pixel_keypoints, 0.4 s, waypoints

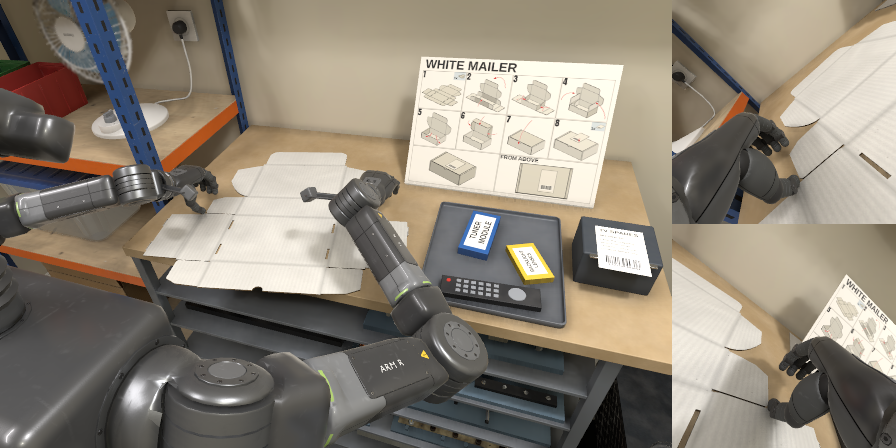R 86 -45 1003, 20 44 88, 27 -88 38, 43, tips 15 20 124, 21 78 125, 4 78 125, -12 79 122, -28 81 109. L -312 -57 1069, 18 53 83, -29 84 -47, 43, tips 14 -20 124, 21 -78 125, 4 -78 125, -12 -79 122, -27 -81 109. Base. Camera 1470, -7 -78 -62

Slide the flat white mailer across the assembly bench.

R526451450529521445538478456t500490501i500500500m500501500r500501500l500500500 L346423491363488489376452494t502510500i500500500m500500500r500499500l500499500 B500500500
